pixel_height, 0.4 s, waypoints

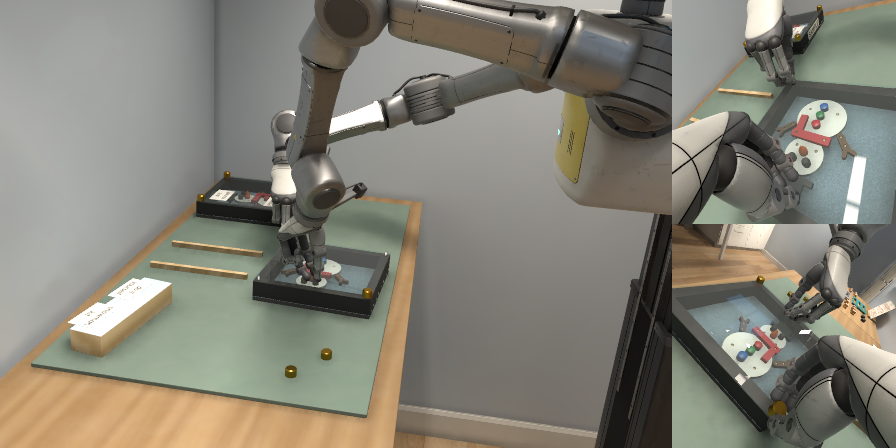R -64 567 1447, 0 100 0, 2 0 -100, 12, tips 16 36 134, 26 66 135, 6 64 135, -11 47 60. L -8 565 1237, 25 97 1, 60 -15 -79, 5, tips 17 -40 135, 26 -61 135, 7 -61 135, -11 -43 71. Base. Camera 635, 2 35 94, 100 -6 0

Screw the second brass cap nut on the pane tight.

R289232067500456500507t499497499i500504500m500505499r500500500 L312275064500500499508t500500500i500499500m501484506r500500500 B500500500
